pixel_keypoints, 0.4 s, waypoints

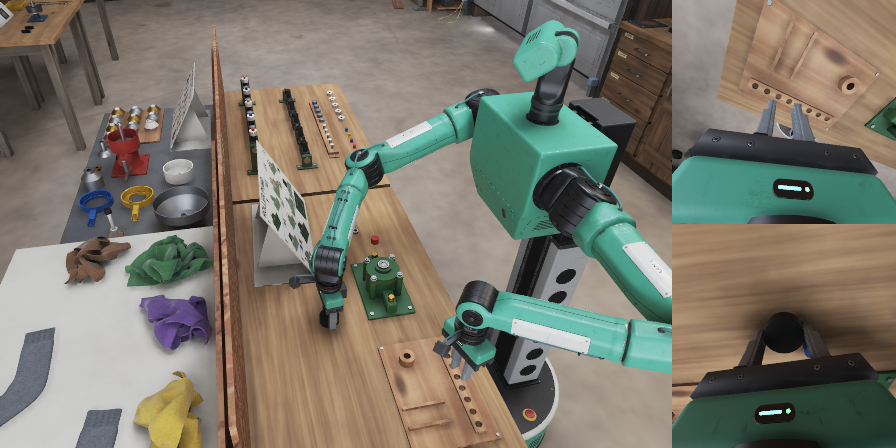R -19 257 1391, -1 78 62, -28 -60 75, 54. L 273 317 1094, 0 78 62, -47 -55 69, 24. Base. Camera 1083, 1 -78 -62

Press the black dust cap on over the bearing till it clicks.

R494578488497637491491612486 L632662500 B500501500
